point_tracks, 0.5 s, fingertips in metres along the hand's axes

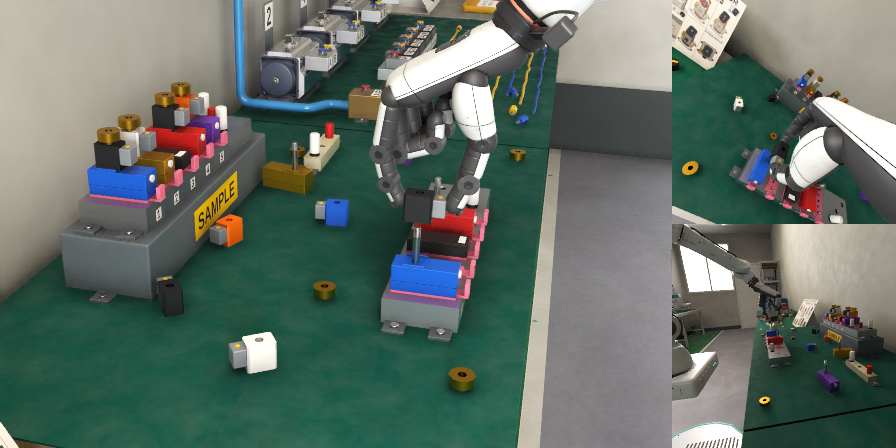R 98 -33 960, -3 91 41, -97 -13 22, 24, tips 21 35 176, 22 96 178, 9 64 89, -14 60 80, -31 59 73. Base. Camera 517, 2 -91 -41
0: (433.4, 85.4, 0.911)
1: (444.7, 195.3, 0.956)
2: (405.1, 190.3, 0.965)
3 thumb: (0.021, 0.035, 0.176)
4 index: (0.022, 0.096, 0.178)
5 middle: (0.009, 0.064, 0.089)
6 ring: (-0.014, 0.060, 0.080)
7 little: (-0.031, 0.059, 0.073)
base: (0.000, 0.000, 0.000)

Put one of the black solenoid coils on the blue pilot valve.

0: (432.0, 99.9, 0.918)
1: (436.9, 207.1, 0.964)
2: (411.1, 203.8, 0.971)
3 thumb: (0.023, 0.056, 0.171)
4 index: (0.025, 0.074, 0.172)
5 middle: (0.009, 0.064, 0.090)
6 ring: (-0.015, 0.061, 0.079)
7 little: (-0.030, 0.059, 0.073)
